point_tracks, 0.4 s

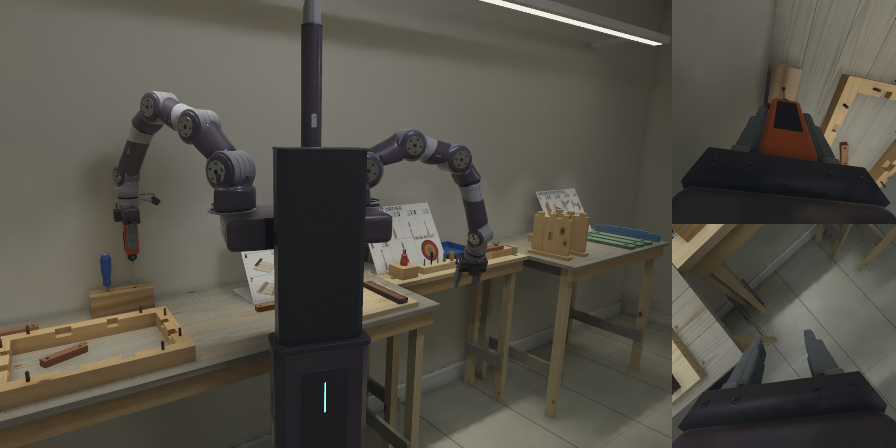R 463 208 1631, -4 78 63, 100 1 6, 55. L -673 62 1499, -4 97 24, 55 22 -81, 46. Base. Camera 1414, 2 -98 -20
0: (472.1, 256.8, 1.556)
1: (454.0, 281.2, 1.629)
2: (474.6, 281.2, 1.633)
10: (127.7, 206.2, 1.470)
11: (132.3, 244.5, 1.473)
12: (128.5, 239.3, 1.526)
base: (0.000, 0.000, 0.000)

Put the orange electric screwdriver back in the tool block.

0: (472.2, 256.8, 1.556)
1: (454.0, 281.2, 1.629)
2: (474.6, 281.3, 1.634)
10: (129.2, 211.8, 1.477)
11: (133.5, 249.5, 1.483)
12: (130.2, 245.0, 1.528)
